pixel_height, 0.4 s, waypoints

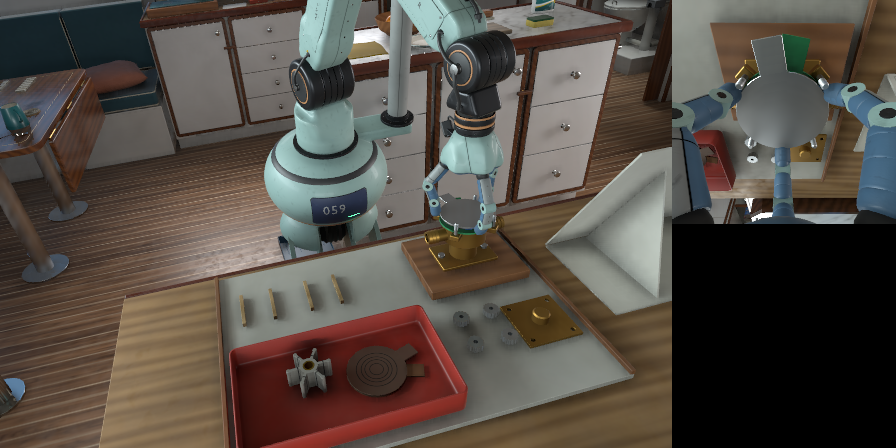R 184 467 694, 1 100 1, 96 0 -27, 82, tips 0 -51 147, 43 24 147, -42 22 146. Base. Camera 593, -5 56 82, 100 8 0

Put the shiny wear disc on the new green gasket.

R466214116500500500487t500504499i495496500m504498499
